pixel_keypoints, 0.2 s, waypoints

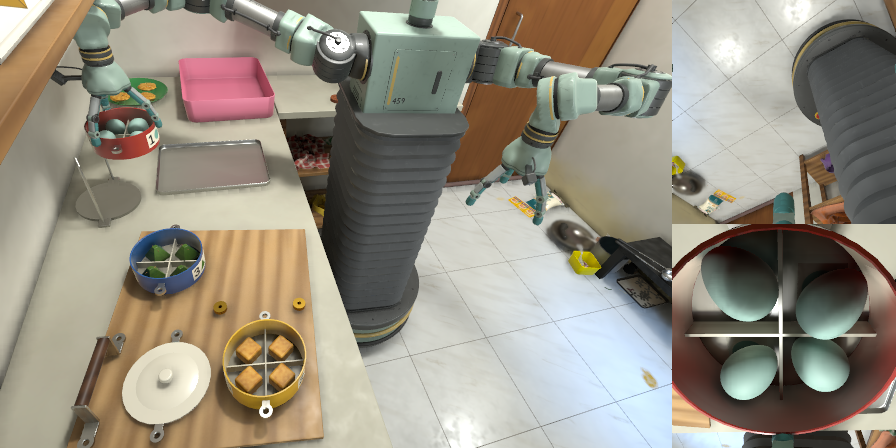R -520 -241 899, -9 71 69, 27 -65 71, 142, tips 0 -82 145, 68 39 147, -72 40 145. L 378 -57 835, -10 72 69, -98 6 -21, 142, tips 0 82 147, 71 -41 147, -71 -41 147. Base. Camera 732, 10 -72 -69

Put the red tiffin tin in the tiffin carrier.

R244274486239372490284328484t499528506i470480505m532476506 L690393500634463500697458500 B500500500
